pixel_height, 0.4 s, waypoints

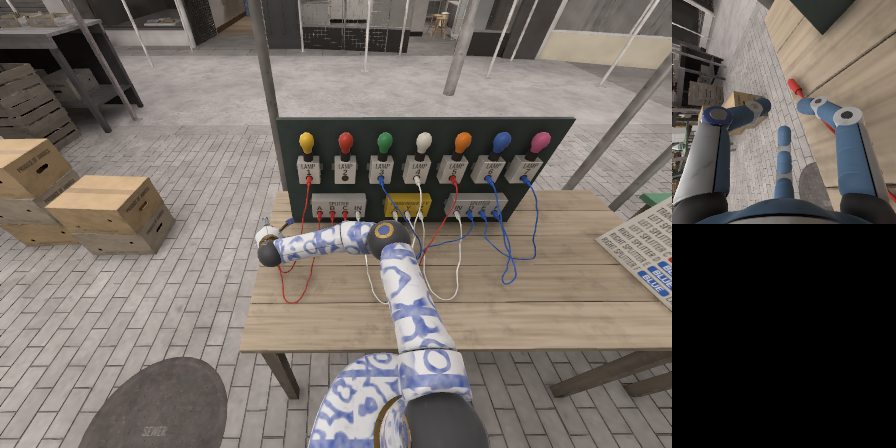R -245 698 635, -27 53 80, 18 85 -50, 35, tips 0 -26 147, 22 13 146, -22 13 146. Base. Head 0 46. Camera 774, 0 72 70, 100 0 0

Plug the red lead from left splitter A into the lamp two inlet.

R270234065495506501501t500500500i499499500 B500500500 E499500
